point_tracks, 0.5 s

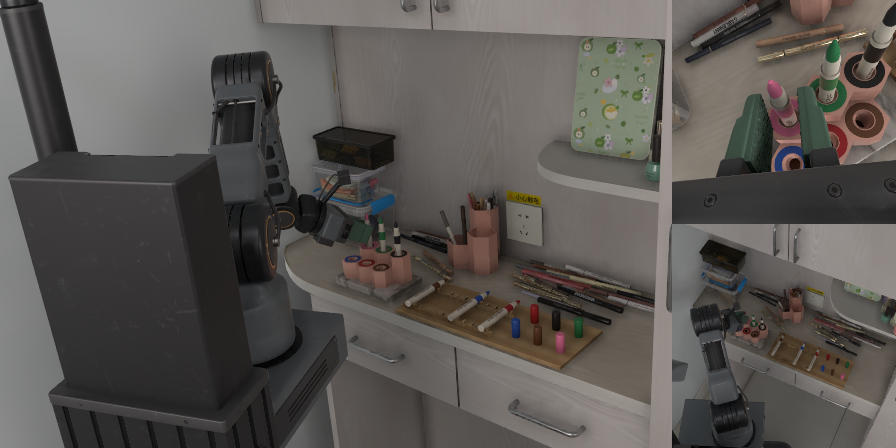R 54 15 1705, 86 26 43, 34 32 -88, 23. Base. Camera 776, -11 -92 -38
0: (310.5, 214.7, 1.653)
1: (357.4, 226.7, 1.724)
2: (365.0, 233.5, 1.686)
base: (0.000, 0.000, 0.000)

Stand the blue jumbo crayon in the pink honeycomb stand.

0: (302.9, 210.6, 1.625)
1: (350.3, 225.8, 1.695)
2: (357.6, 232.6, 1.657)
